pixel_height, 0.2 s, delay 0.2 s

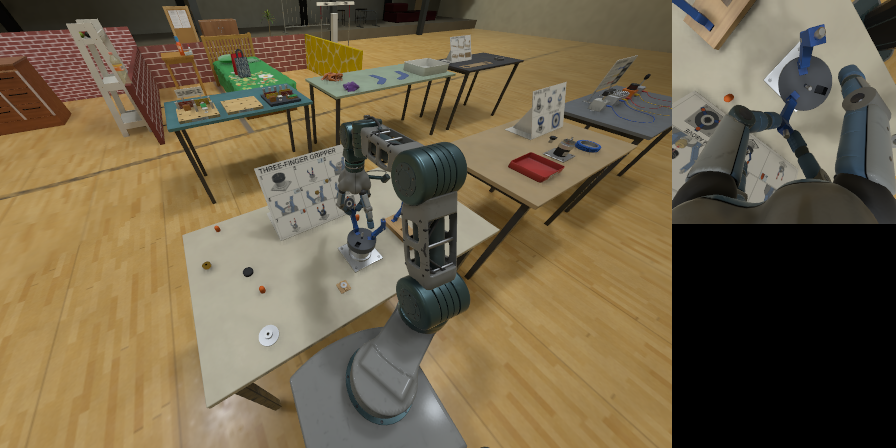R 63 537 581, 4 100 -7, -86 0 -52, 17, tips 0 -18 157, 98 0 155, 0 19 157, -97 0 156. Base. Head -24 47. Camera 724, 0 73 69, 100 0 0

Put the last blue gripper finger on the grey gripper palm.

R353207190500500500510t500494501i524500484m500505501r476500484 B500500500
